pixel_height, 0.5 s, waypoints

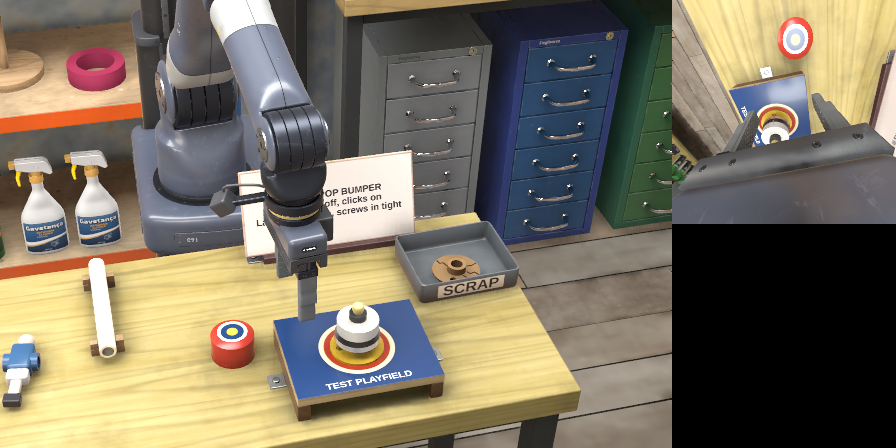R -36 911 1071, 1 100 0, -34 0 94, 78. Camera 1036, 1 60 80, 100 -2 0

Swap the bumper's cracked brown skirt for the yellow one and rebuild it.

R230311075500520500500
